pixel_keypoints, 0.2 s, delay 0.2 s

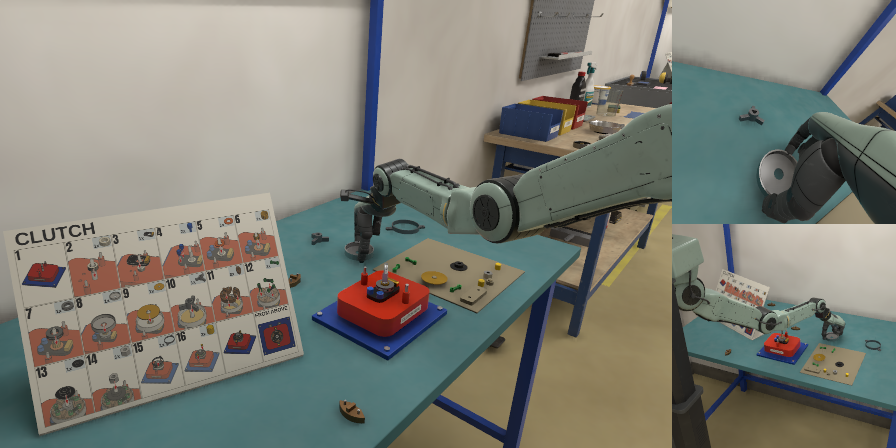R 60 59 1313, -15 91 38, -8 -39 92, 46, tips 20 10 149, 19 97 144, 8 53 80, -13 49 71. Base. Camera 587, 3 -92 -39

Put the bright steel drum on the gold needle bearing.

R531461495524533501522520491t500514499i501489498m500501496r500501496 B500500500
